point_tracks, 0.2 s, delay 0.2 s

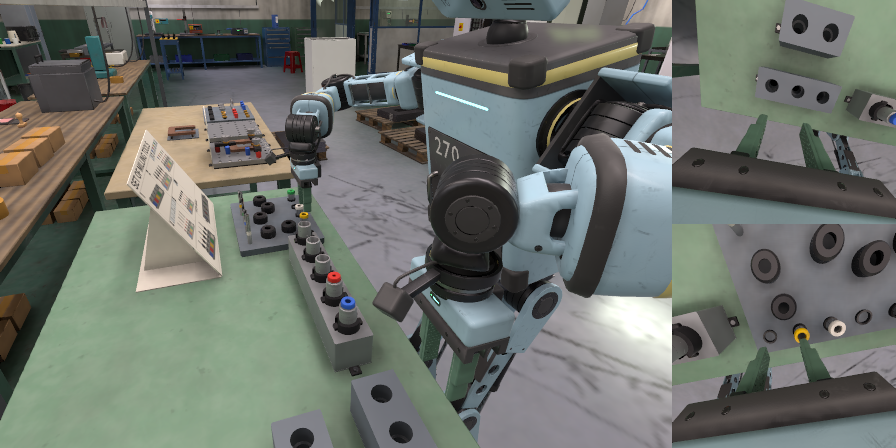R -86 -56 1082, 0 88 48, -32 -45 83, 43. L 120 163 442, 0 88 48, -31 -46 83, 46. Base. Camera 1413, 1 -88 -48
0: (302.3, 161.2, 1.024)
1: (306.9, 207.4, 1.055)
2: (301.1, 198.1, 1.108)
10: (457.7, 282.1, 0.384)
11: (426.3, 346.2, 0.470)
12: (457.9, 391.4, 0.415)
base: (0.000, 0.000, 0.000)

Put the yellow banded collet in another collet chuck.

0: (301.1, 165.5, 1.060)
1: (305.4, 210.1, 1.092)
2: (299.9, 200.9, 1.144)
10: (457.7, 282.3, 0.385)
11: (426.4, 346.6, 0.470)
12: (457.9, 391.7, 0.414)
